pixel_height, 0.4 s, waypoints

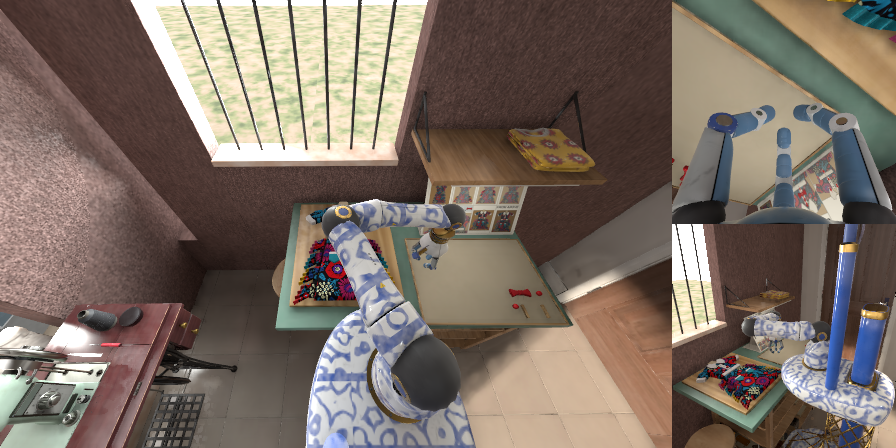R 331 739 416, 1 100 1, -6 -1 100, 25, tips 0 -20 146, 18 11 146, -18 10 147. Base. Head 0 52. Camera 829, 0 78 62, 100 0 0

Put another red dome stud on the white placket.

R440265089500499499501t500500500i500500500m499500499 B500500500 E501500
